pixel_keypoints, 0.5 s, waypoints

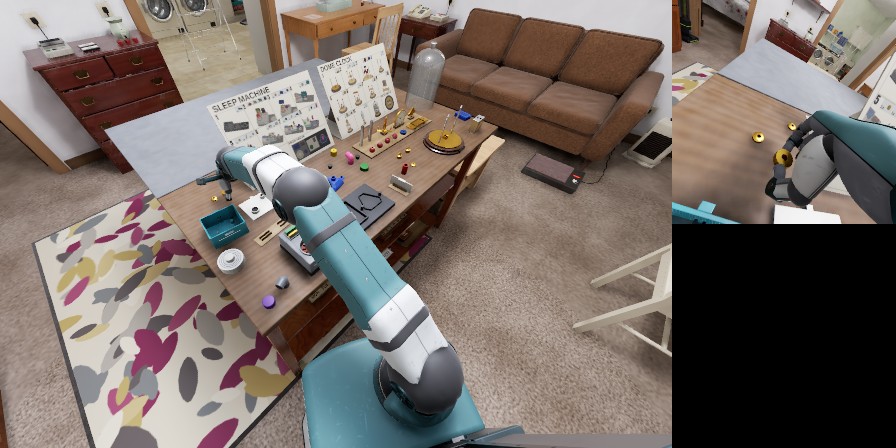R -377 -102 880, -18 69 70, -43 -69 57, 11, tips 17 27 106, 18 62 108, 6 44 63. Base. Head -13 51. Camera 652, 0 -63 -77

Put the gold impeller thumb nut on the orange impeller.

R390401385395455400394448395t500500498i501495498m500500502 B500500500
